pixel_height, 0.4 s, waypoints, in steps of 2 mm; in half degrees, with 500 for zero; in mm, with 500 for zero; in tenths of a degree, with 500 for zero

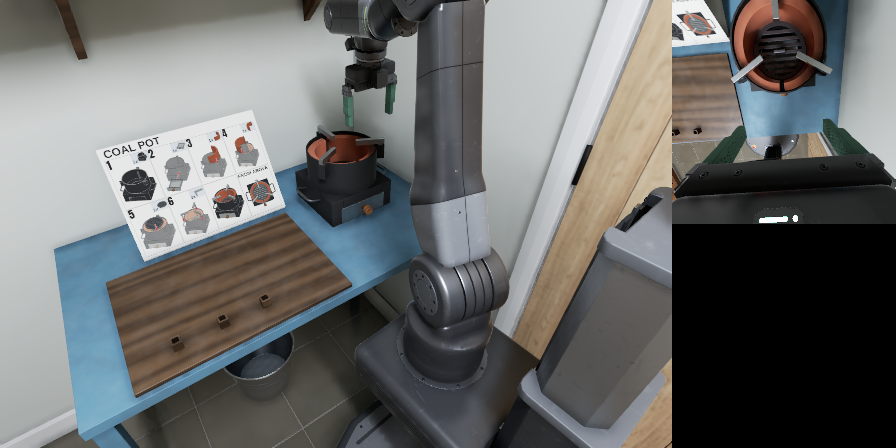R 70 392 917, 0 100 0, 83 0 55, 110. Base. Camera 1473, -2 62 78, 100 3 0

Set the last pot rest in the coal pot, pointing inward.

R369114541499500500500 B500500500
